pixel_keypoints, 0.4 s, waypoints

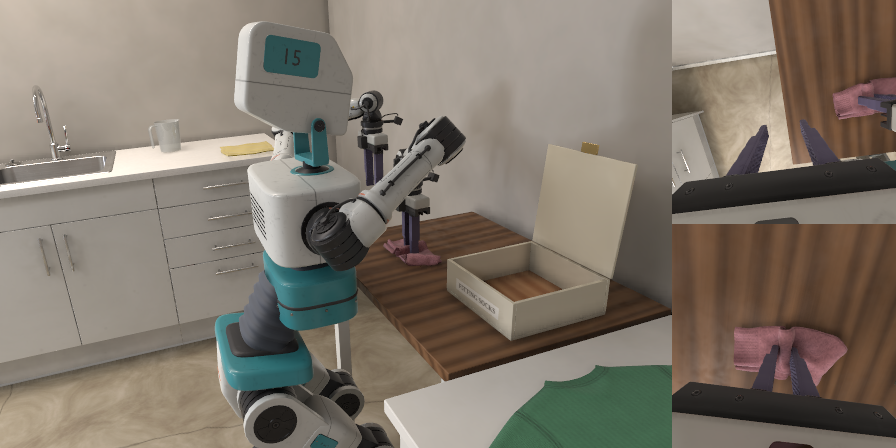R 215 70 1482, 6 94 34, 39 29 -87, 22. L 122 -126 1649, 6 94 34, 34 30 -89, 59. Base. Camera 1403, -6 -94 -34

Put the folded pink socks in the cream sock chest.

R573479501571535498576540503 L536384500 B500500500
